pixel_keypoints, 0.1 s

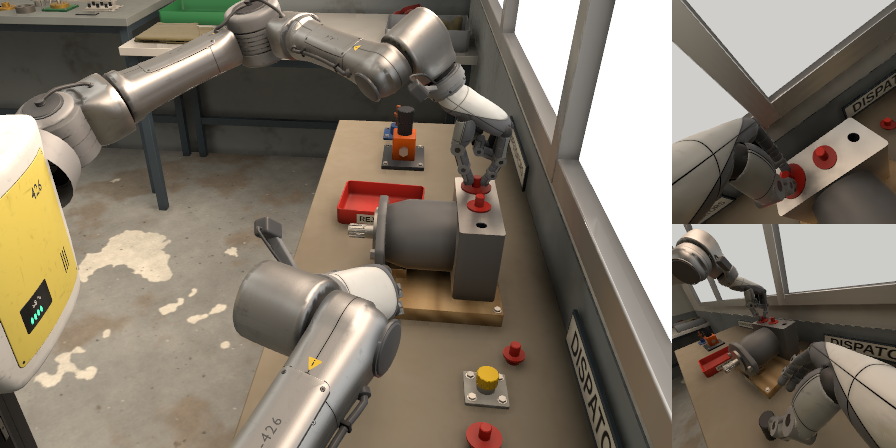R 12 93 749, -21 25 95, 95 -17 25, 43, tips 14 21 134, 24 80 135, 6 81 135, -11 81 131. L 225 -75 923, 1 85 53, -99 -6 12, 1, tips 16 -38 134, 17 -62 135, 7 -49 67, -11 -47 60. Base. Camera 595, -1 -85 -53

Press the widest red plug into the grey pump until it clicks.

R532585500t500499500i500501500m500500500r500500500 L649318499635427498645428499t502481493i503517493m500500500r500500500 B500500500
